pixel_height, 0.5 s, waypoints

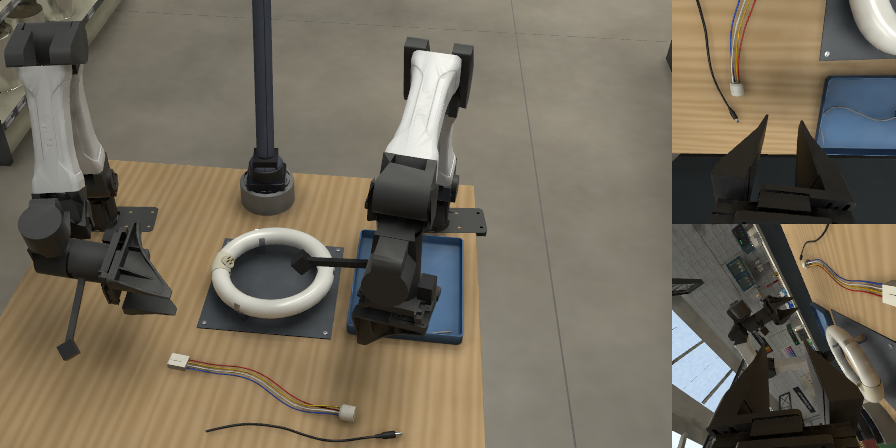R -229 799 762, 99 7 -14, -3 96 29, 48. L 51 838 752, 3 100 -4, 34 3 94, 40. Camera 933, 1 65 76, 100 -1 0

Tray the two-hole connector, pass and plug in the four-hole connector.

R165301135500500500501 L357393052505487503500
